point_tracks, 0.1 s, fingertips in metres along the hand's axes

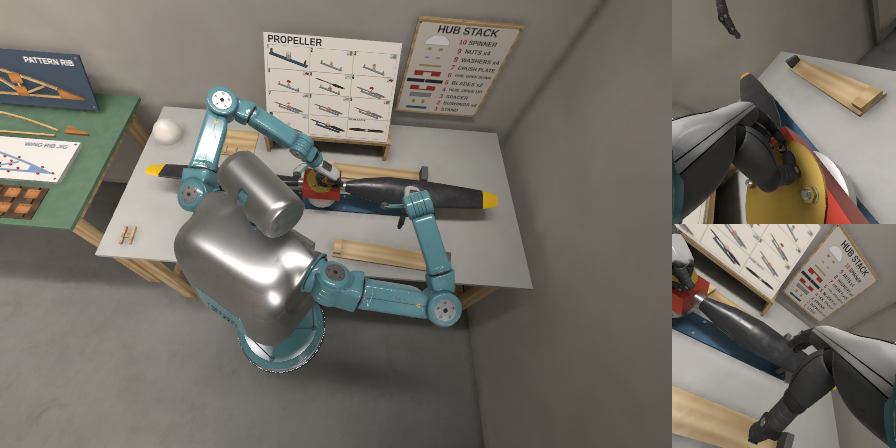R 230 -50 1067, -4 47 88, 31 -83 46, 96, tips 15 -22 118, 21 115 118, 4 117 120. L -26 -146 1249, -5 46 88, -99 -16 3, 8, tips 19 -30 106, 18 -63 108, 7 -44 66. Base. Camera 1199, 4 -47 -88
0: (412.3, 188.0, 0.961)
1: (399.3, 222.5, 1.040)
2: (406.7, 194.7, 1.093)
3 thumb: (0.015, -0.022, 0.118)
4 index: (0.021, 0.115, 0.118)
5 middle: (0.004, 0.117, 0.120)
10: (329.3, 167.3, 1.142)
11: (324.9, 185.6, 1.249)
12: (331.9, 186.7, 1.248)
13 thumb: (0.019, -0.030, 0.106)
14 index: (0.018, -0.063, 0.108)
15 middle: (0.007, -0.044, 0.066)
base: (0.000, 0.000, 0.000)

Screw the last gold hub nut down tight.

0: (412.3, 188.0, 0.961)
1: (399.3, 222.5, 1.040)
2: (406.7, 194.6, 1.094)
3 thumb: (0.015, -0.023, 0.118)
10: (329.3, 167.3, 1.144)
11: (324.6, 186.6, 1.248)
12: (331.8, 186.0, 1.251)
14 index: (0.017, -0.064, 0.108)
15 middle: (0.007, -0.044, 0.065)
